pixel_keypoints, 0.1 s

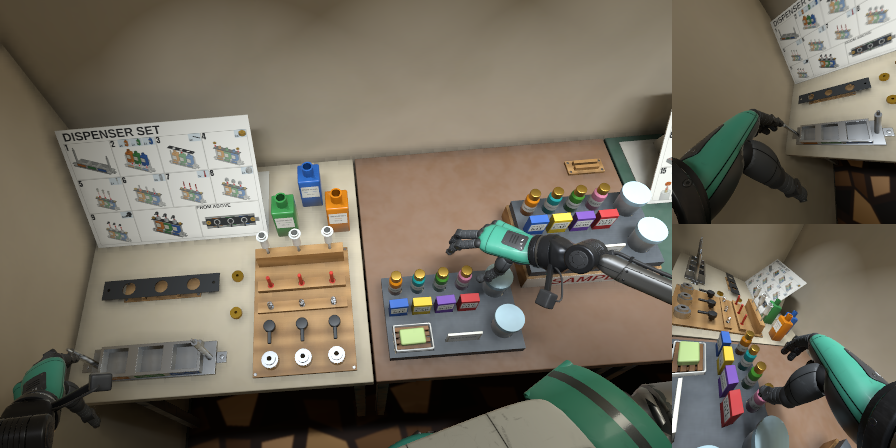R 272 75 990, -27 38 88, -80 -60 2, 63, tips 31 15 125, 24 94 125, 7 92 126, -10 40 68, -21 39 60. L -417 272 814, 6 49 87, 55 71 -44, 96, tips 15 12 123, 21 -106 124, 4 -106 125, -13 -107 122, -28 -104 102. Base. Camera 1056, -6 -50 -87

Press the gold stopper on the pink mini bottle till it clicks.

R668523500648569500620540500t538569462i502543478m498553484r494568548l488538540
